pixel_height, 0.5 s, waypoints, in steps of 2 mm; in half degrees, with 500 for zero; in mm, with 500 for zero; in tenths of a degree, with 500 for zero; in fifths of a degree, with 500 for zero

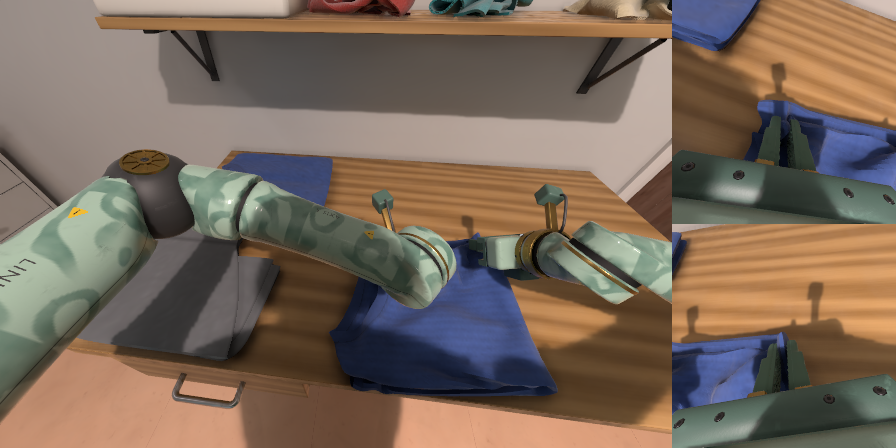R 285 369 313, -8 70 71, 99 0 11, 10. L 86 376 312, 0 70 72, 100 0 0, 10. Base. Head 0 45. Camera 1206, 0 70 71, 100 0 0

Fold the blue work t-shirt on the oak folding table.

R485222444508500500496 L375224440506500500495 B500500500
